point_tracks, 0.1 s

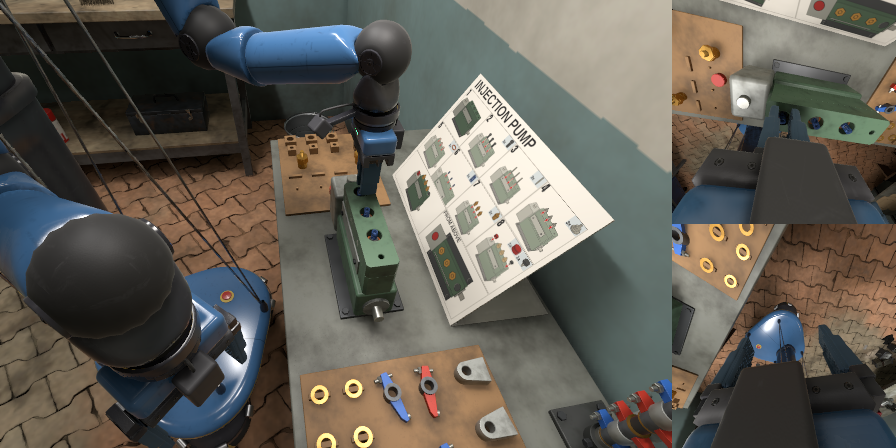R -148 181 383, -3 67 74, -56 61 -57, 94. L 54 -73 624, -3 67 74, 17 73 -66, 16. Base. Camera 590, 3 -67 -74
0: (162.0, 343.1, 0.294)
1: (236.5, 347.0, 0.415)
2: (154.5, 439.5, 0.350)
10: (373.0, 122.1, 0.535)
11: (368.1, 188.8, 0.612)
12: (363.5, 175.4, 0.636)
base: (0.000, 0.000, 0.000)

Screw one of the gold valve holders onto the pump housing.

0: (161.8, 342.8, 0.293)
1: (236.4, 346.8, 0.415)
2: (154.3, 439.3, 0.350)
10: (373.9, 109.7, 0.531)
11: (370.7, 182.7, 0.601)
12: (362.4, 161.3, 0.639)
